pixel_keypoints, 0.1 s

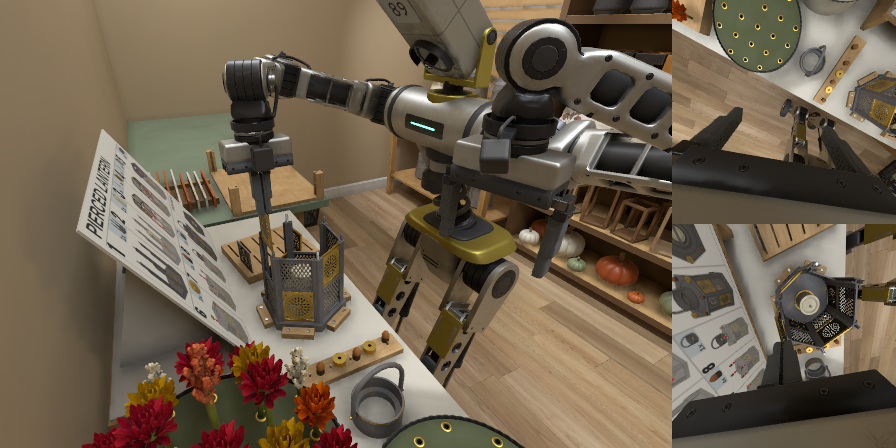R -129 -31 649, 4 91 42, 89 -22 39, 2. L 187 24 443, 0 88 48, -67 -35 66, 110. Base. Camera 546, 0 -88 -48

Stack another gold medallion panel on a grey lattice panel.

R419375507423477506432474503 L675385500
